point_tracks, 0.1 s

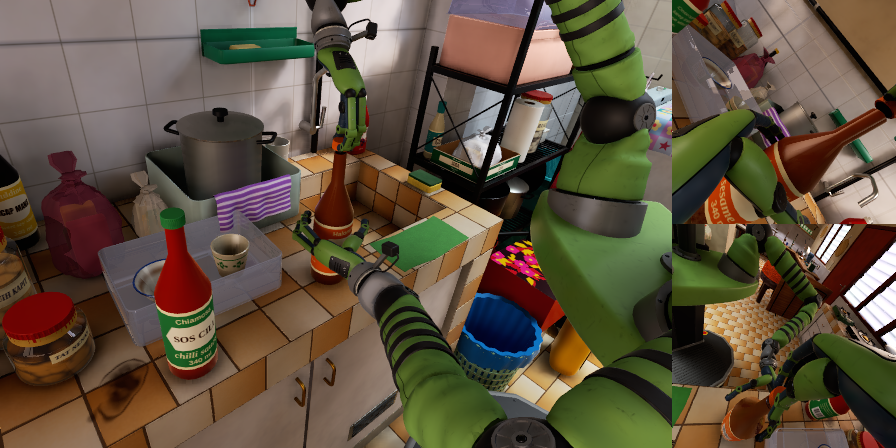R 11 -154 755, -10 83 55, 33 55 -77, 28, tips 14 17 146, 23 59 144, 6 61 144. L 3 -5 853, 3 -55 83, 100 9 3, 103, tips 15 16 144, 23 -102 144, 6 -102 143. Camera 607, 9 -83 -55
0: (348.8, 71.2, 0.689)
1: (336.8, 133.8, 0.774)
2: (345.7, 144.1, 0.737)
3: (0.014, 0.017, 0.146)
4: (0.023, 0.059, 0.144)
5: (0.006, 0.061, 0.144)
10: (334.5, 256.2, 0.752)
11: (365.7, 223.3, 0.854)
12: (306.7, 217.6, 0.851)
13: (0.015, 0.016, 0.144)
14: (0.023, -0.102, 0.144)
15: (0.006, -0.102, 0.143)

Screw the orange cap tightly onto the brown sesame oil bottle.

0: (348.9, 71.2, 0.689)
1: (338.3, 135.4, 0.768)
2: (344.4, 142.4, 0.742)
3: (0.015, 0.026, 0.147)
4: (0.022, 0.052, 0.142)
5: (0.006, 0.057, 0.143)
10: (334.7, 251.3, 0.764)
11: (363.0, 219.1, 0.866)
12: (309.3, 214.1, 0.863)
13: (0.015, 0.010, 0.143)
14: (0.023, -0.097, 0.144)
15: (0.006, -0.097, 0.143)
